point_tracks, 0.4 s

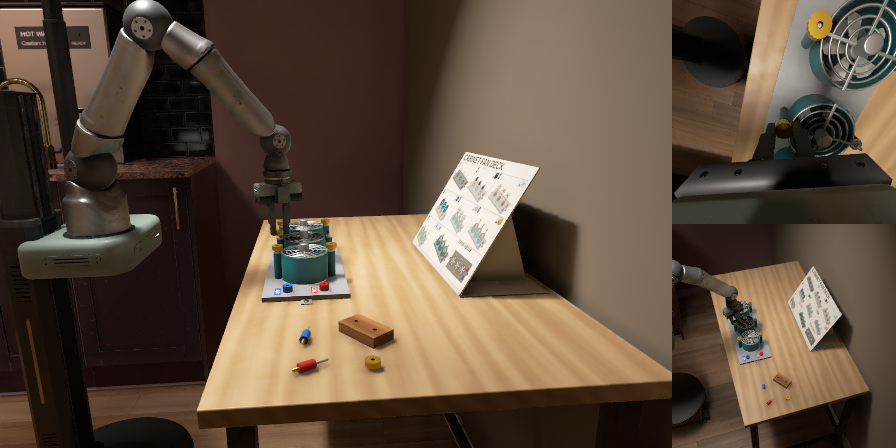R -143 15 1176, 2 97 23, 90 -12 43, 23. Camera 374, -2 -97 -23
0: (276.5, 181.9, 1.148)
1: (270.7, 229.8, 1.167)
2: (286.8, 227.7, 1.185)

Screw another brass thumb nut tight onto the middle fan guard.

0: (276.6, 181.9, 1.148)
1: (275.6, 228.5, 1.179)
2: (282.4, 229.1, 1.171)
